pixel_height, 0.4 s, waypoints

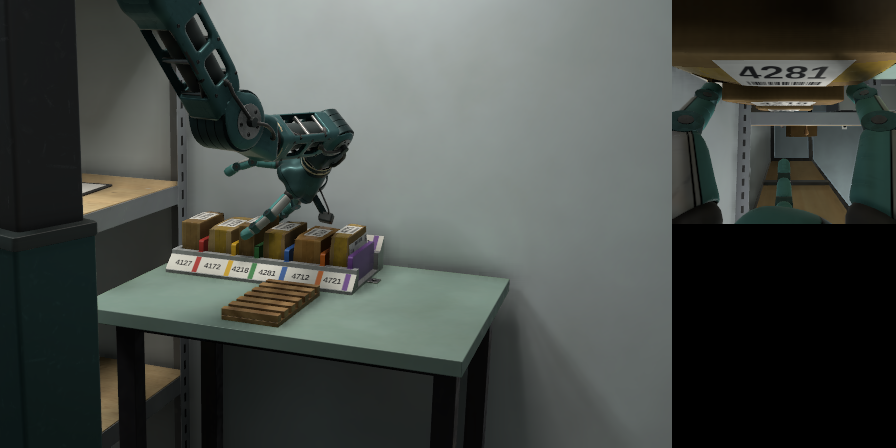R -150 334 1650, -79 55 27, -54 -42 -73, 147, tips 0 -84 152, 74 43 152, -66 38 154. Base. Camera 455, 1 22 98, 100 -2 0

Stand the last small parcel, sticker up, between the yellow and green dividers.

R249176178500500500501t500501501i497499501m495503499
